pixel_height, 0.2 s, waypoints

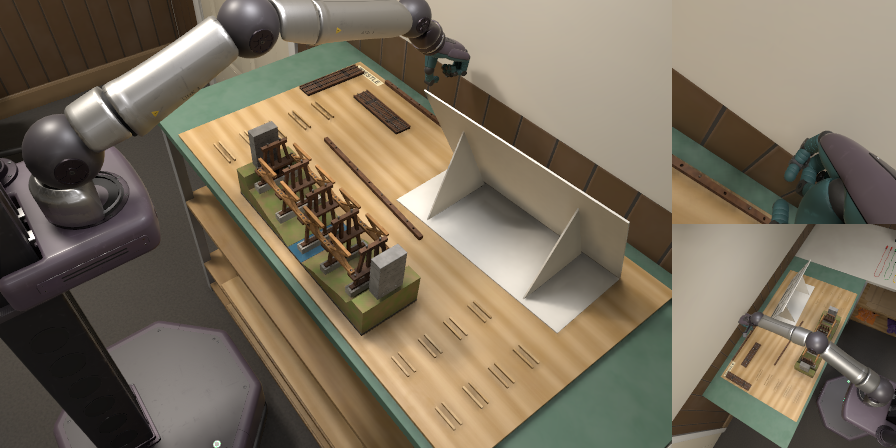R 241 720 1089, 6 100 3, 82 -7 57, 10, tips 17 29 106, 17 65 108, 6 43 74, -10 40 66, -22 39 59. Base. Camera 861, 0 74 67, 100 0 0

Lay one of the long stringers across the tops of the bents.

R439091098501500499500t500500500i500500500m500500500r500500500l500500500
